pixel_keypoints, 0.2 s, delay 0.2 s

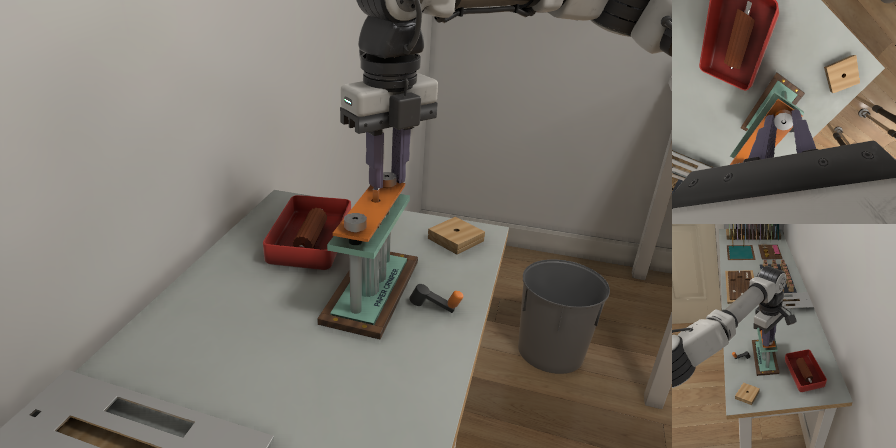R 66 -64 733, 2 87 49, 89 -24 39, 23. Base. Camera 451, -2 -87 -49

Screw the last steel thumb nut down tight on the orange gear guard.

R552288500544428507557423493 B500500500
